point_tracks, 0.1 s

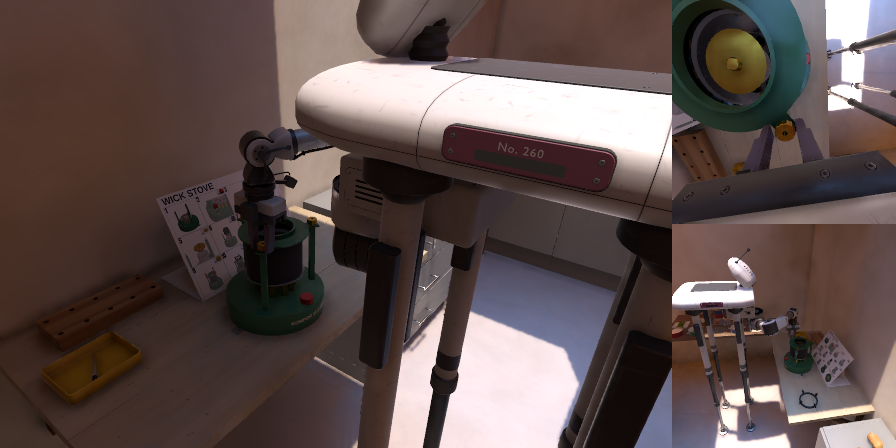R -168 47 1004, -3 90 44, 84 26 -47, 32. Base. Camera 725, 3 -90 -44
0: (258.6, 194.9, 0.951)
1: (252.2, 240.6, 1.016)
2: (269.7, 247.1, 0.992)
base: (0.000, 0.000, 0.000)

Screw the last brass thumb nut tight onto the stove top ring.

0: (258.7, 194.8, 0.951)
1: (251.5, 241.0, 1.014)
2: (270.6, 246.5, 0.994)
